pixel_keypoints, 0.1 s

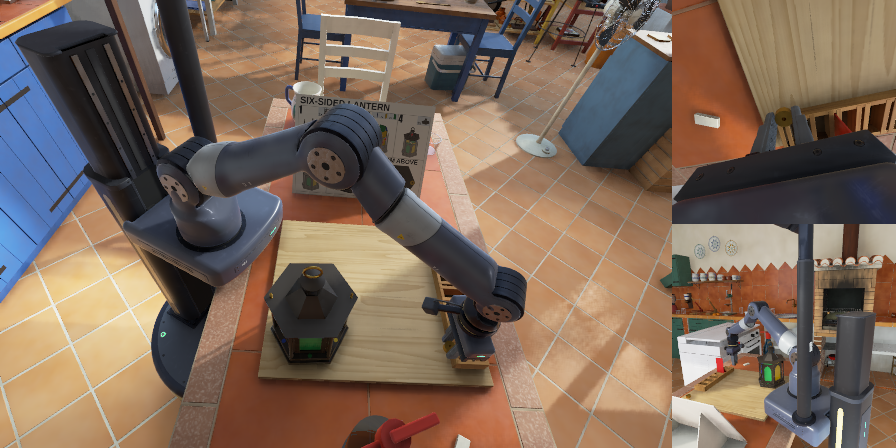R 240 256 682, -8 65 75, -5 -76 65, 24. Base. Camera 748, 8 -65 -75

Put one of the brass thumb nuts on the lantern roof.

R636639487614683500611669478
